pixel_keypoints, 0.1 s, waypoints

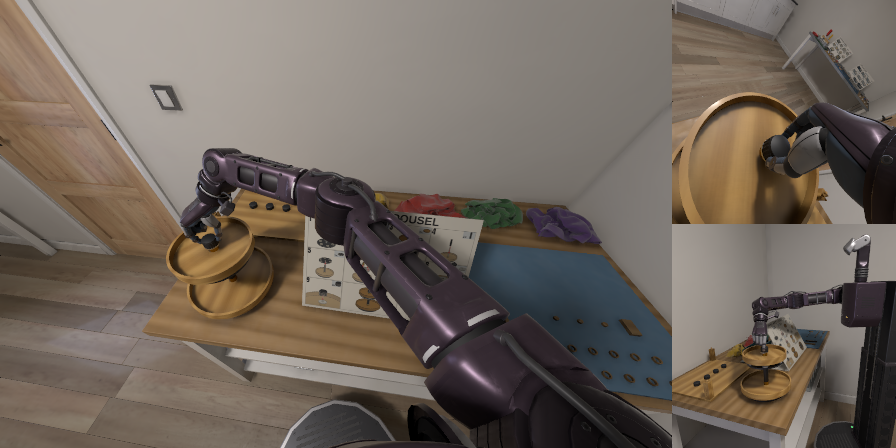R -306 35 540, 0 69 72, -96 20 -19, 17, tips 15 20 105, 12 60 106, 5 37 59, -8 35 52, -18 34 47. Base. Head -16 46. Camera 630, 0 -70 -72

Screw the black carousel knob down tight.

R349462499382517500363522497t501495500i499503500m500500500r500500500l500500500 B500500500 E499500
